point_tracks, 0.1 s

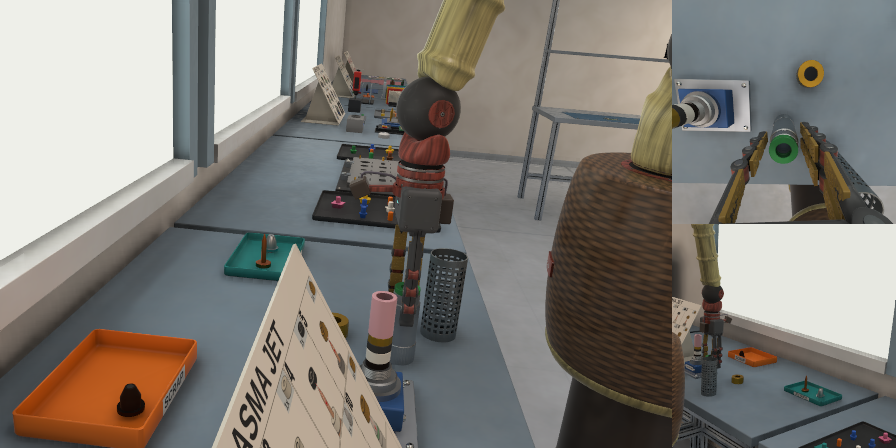R 100 113 858, -7 95 32, 2 -32 95, 53. Camera 460, 8 -95 -31
0: (413.6, 222.8, 0.820)
1: (406.6, 312.9, 0.824)
2: (402.1, 290.5, 0.893)

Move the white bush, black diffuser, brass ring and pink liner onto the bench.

0: (416.4, 201.4, 0.809)
1: (409.3, 292.7, 0.813)
2: (404.5, 271.7, 0.882)
